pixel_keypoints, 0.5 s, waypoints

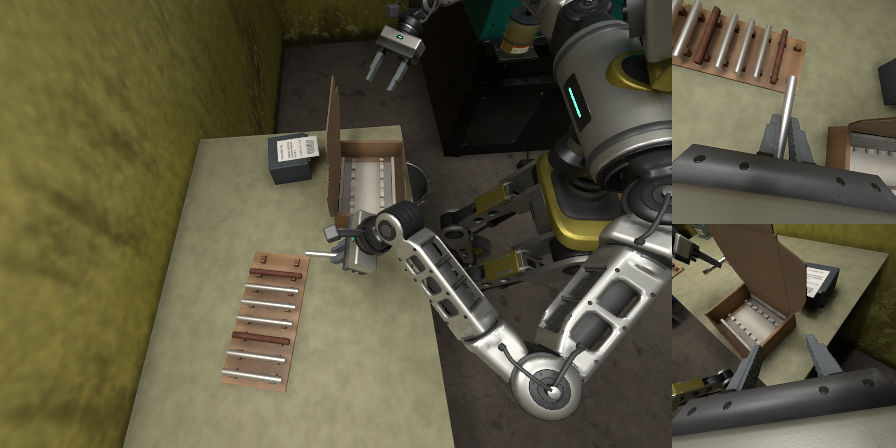R 119 -376 809, -48 83 29, -75 -56 36, 60. L 2 67 662, -48 33 81, 11 -89 43, 13. Base. Camera 723, -7 -47 -88

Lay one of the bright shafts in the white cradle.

R568219500556296500532279500 L567474535532496527532508537 B500500500
